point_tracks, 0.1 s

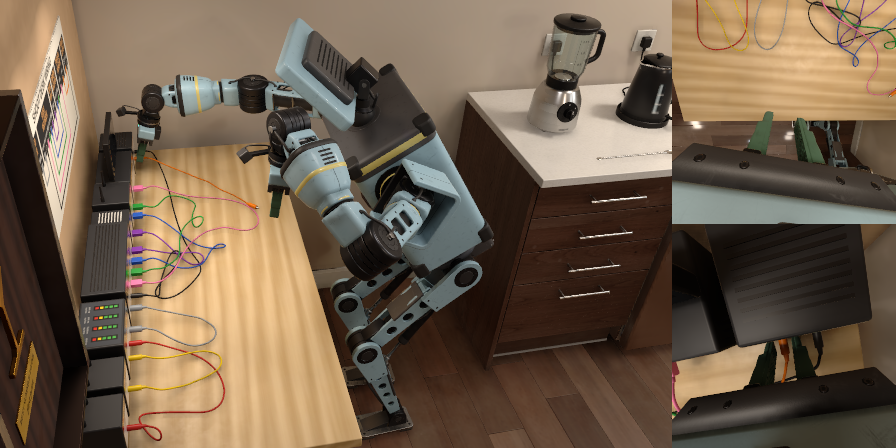R -633 -220 2159, -34 80 50, -22 -59 78, 23. L -136 -39 1496, -18 79 59, 0 -60 80, 31. Base. Camera 1184, 5 -80 -59
0: (146.4, 122.4, 2.098)
1: (139.1, 158.2, 2.142)
2: (139.2, 151.5, 2.175)
10: (281.7, 160.6, 1.426)
11: (275.1, 199.3, 1.517)
12: (273.5, 212.4, 1.476)
base: (0.000, 0.000, 0.000)

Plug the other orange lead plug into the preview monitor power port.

0: (148.0, 117.1, 2.086)
1: (141.3, 153.5, 2.129)
2: (140.8, 146.9, 2.162)
10: (281.7, 160.6, 1.426)
11: (275.1, 199.4, 1.517)
12: (273.5, 212.4, 1.476)
